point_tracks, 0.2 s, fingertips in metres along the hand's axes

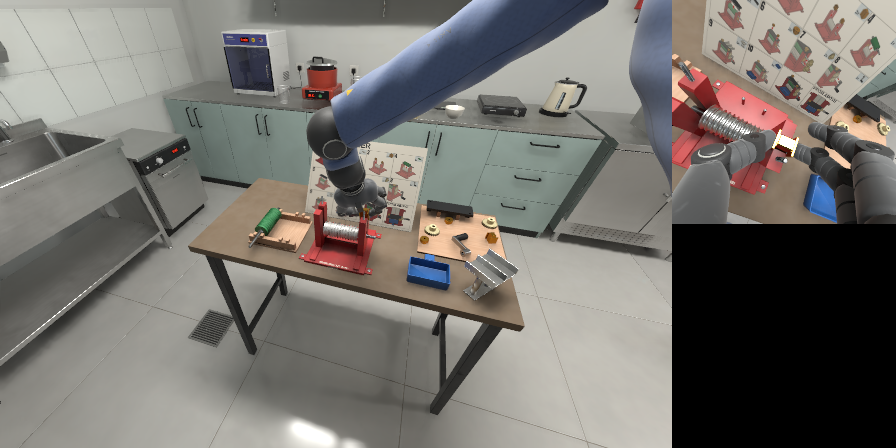R 81 -42 797, 24 27 93, 95 -28 -16, 30, tips 0 -21 176, 15 41 178, -15 21 175. Base. Head 2 39. Camera 649, 0 -77 -63
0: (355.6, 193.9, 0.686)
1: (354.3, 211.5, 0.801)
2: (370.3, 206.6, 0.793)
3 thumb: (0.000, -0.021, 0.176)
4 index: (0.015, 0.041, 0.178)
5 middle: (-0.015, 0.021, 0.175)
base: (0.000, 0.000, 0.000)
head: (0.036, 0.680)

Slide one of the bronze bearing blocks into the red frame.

0: (358.2, 194.4, 0.686)
1: (357.6, 210.9, 0.801)
2: (369.0, 207.9, 0.796)
3 thumb: (0.000, -0.004, 0.169)
5 middle: (-0.015, 0.001, 0.167)
base: (0.000, 0.000, 0.001)
